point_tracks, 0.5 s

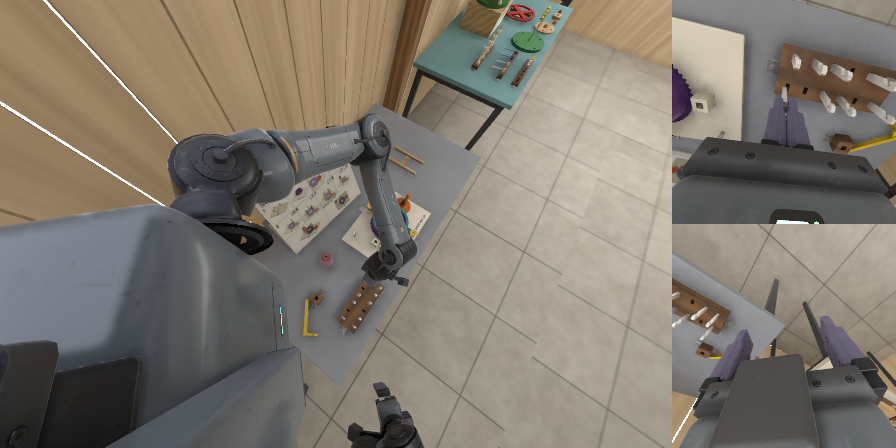R 126 492 594, 0 37 93, 17 91 -37, 94. L 131 194 827, 1 37 93, -58 76 -30, 5. Base. Head 80 68. Camera 955, 0 -37 -93
0: (393.6, 430.3, 0.483)
1: (377.4, 383.0, 0.615)
2: (388.3, 435.4, 0.573)
10: (375.6, 269.9, 0.716)
11: (368.6, 278.5, 0.824)
12: (372.3, 272.8, 0.831)
base: (0.000, 0.000, 0.000)
head: (1.397, 1.188)

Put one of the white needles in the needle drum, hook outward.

0: (393.5, 430.1, 0.483)
1: (377.3, 382.9, 0.615)
2: (388.2, 435.2, 0.574)
10: (388.3, 232.8, 0.721)
11: (381.8, 246.1, 0.828)
12: (380.7, 240.8, 0.836)
head: (1.396, 1.188)
